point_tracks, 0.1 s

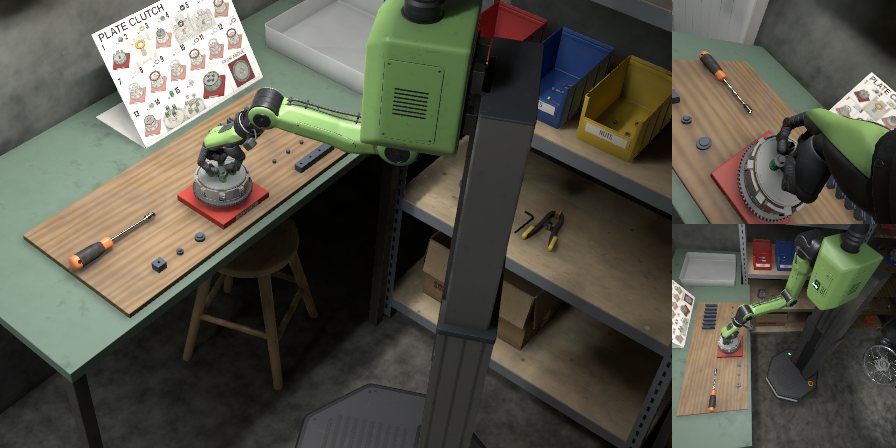R -254 -117 2079, -4 73 69, -94 -27 23, 0, tips 8 36 106, 28 56 108, 7 44 75, -10 41 66. Base. Camera 2317, 4 -73 -69
0: (218.6, 128.1, 1.997)
1: (225.4, 171.9, 2.077)
2: (217.2, 169.7, 2.081)
3: (0.008, 0.036, 0.106)
4: (0.028, 0.056, 0.108)
5: (0.007, 0.044, 0.075)
6: (-0.010, 0.041, 0.066)
base: (0.000, 0.000, 0.000)

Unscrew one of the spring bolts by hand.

0: (218.5, 128.1, 1.996)
1: (226.1, 172.2, 2.076)
2: (216.2, 169.4, 2.081)
3: (0.017, 0.033, 0.106)
4: (0.019, 0.060, 0.108)
